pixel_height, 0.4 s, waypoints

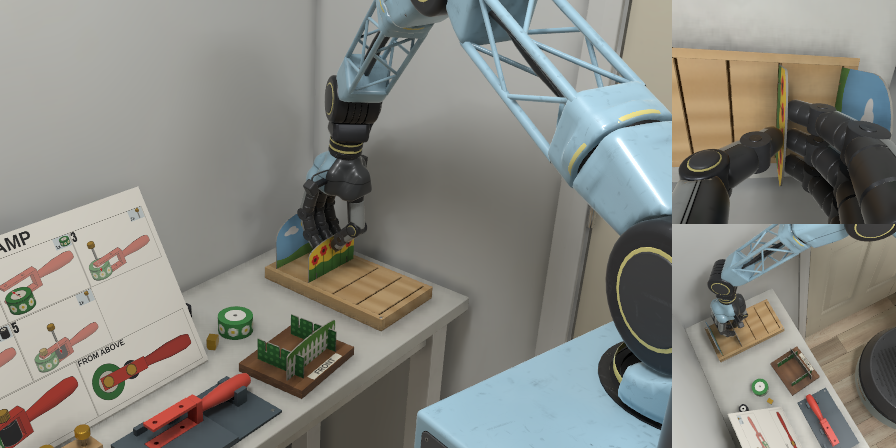R 15 719 1444, -10 99 8, -76 -12 63, 0, tips 0 -12 176, 30 9 178, 0 9 178, -30 10 177. Camera 812, 1 43 90, 100 -3 0

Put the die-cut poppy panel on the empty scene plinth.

R332222123500500500500t500520490i500490495m500490495r500490496
